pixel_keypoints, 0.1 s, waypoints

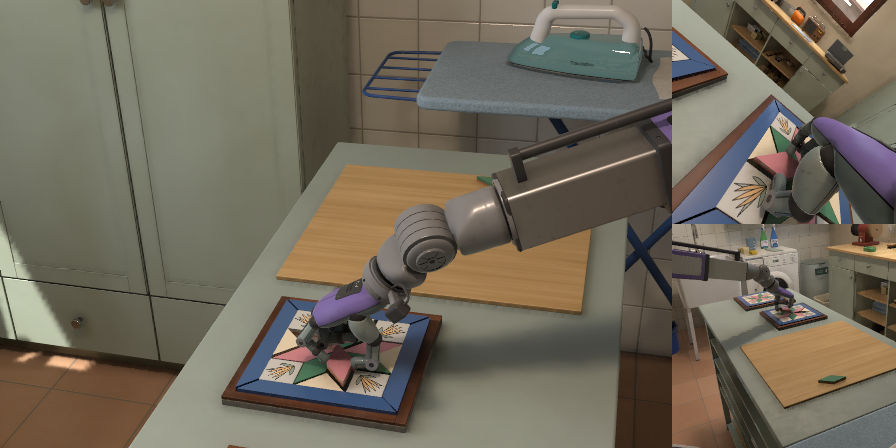R 7 189 1304, 5 88 48, -96 -10 27, 11, tips 18 26 104, 17 69 105, 7 33 73, -8 29 67, -17 31 59. Base. Camera 814, -4 -88 -48

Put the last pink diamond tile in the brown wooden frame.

R501604503512718503497716501t500503498i501495498m500500500r500499498l500500502 B500501500
